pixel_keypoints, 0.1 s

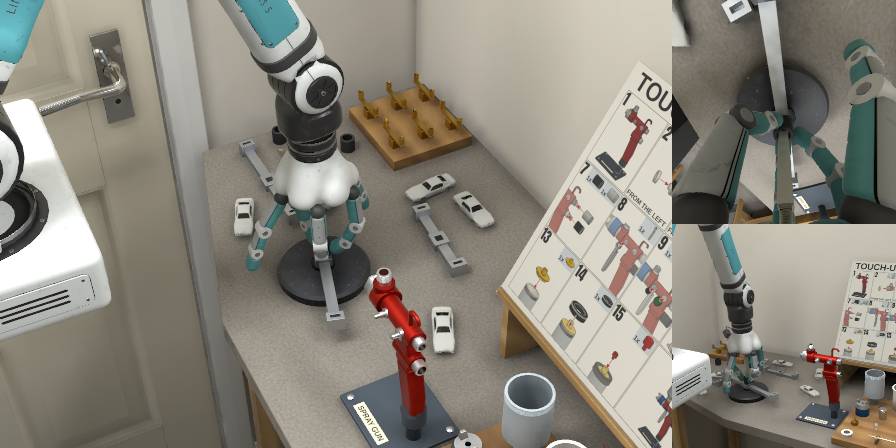R -18 23 1451, 7 76 64, 61 48 -63, 17, tips 0 -16 146, 90 -29 145, 10 14 146, -11 14 146, -89 -29 145. Base. Camera 1030, -4 -75 -66

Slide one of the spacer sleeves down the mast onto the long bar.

R478416500476514501495537499t500499500i500500500m500501500r500501500l500500500 B500500500
